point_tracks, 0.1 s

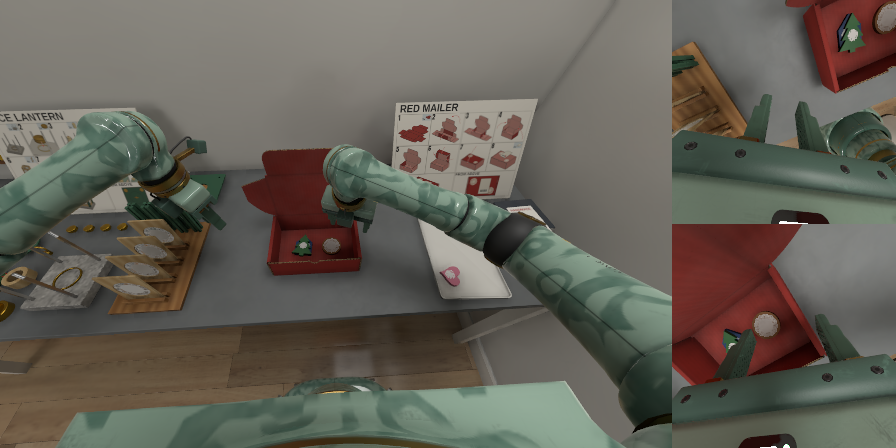R 34 -1 563, 5 42 91, 96 24 -16, 73. L -269 -8 493, 13 52 85, 84 40 -37, 30. Base. Head -3 53. Camera 571, 0 -60 -80
0: (348.7, 197.6, 0.454)
1: (330.9, 218.2, 0.570)
2: (366.5, 227.0, 0.555)
10: (171.9, 182.9, 0.391)
11: (219.9, 223.8, 0.483)
12: (205.3, 215.0, 0.502)
base: (0.000, 0.000, 0.000)
head: (-0.052, 0.930)

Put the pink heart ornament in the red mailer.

0: (381.7, 197.4, 0.458)
1: (358.6, 217.0, 0.577)
2: (394.7, 228.8, 0.555)
10: (171.8, 182.9, 0.391)
11: (219.8, 223.8, 0.483)
12: (205.2, 215.0, 0.502)
